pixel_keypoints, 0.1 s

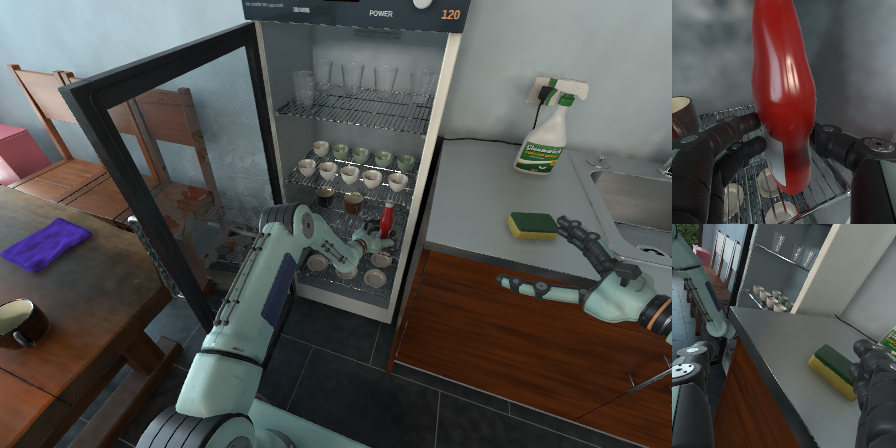R 418 62 608, -46 -41 79, 79 -60 15, 152, tips 0 -92 177, 15 90 178, -15 90 178. L 192 24 1165, 60 -30 74, 78 42 -46, 43, tips 0 33 176, 15 -34 178, -15 -31 178. Camera 898, 0 -74 -68

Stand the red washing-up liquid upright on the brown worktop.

R768594499 L532523499552512502542503496t500472490i500524493m500522493
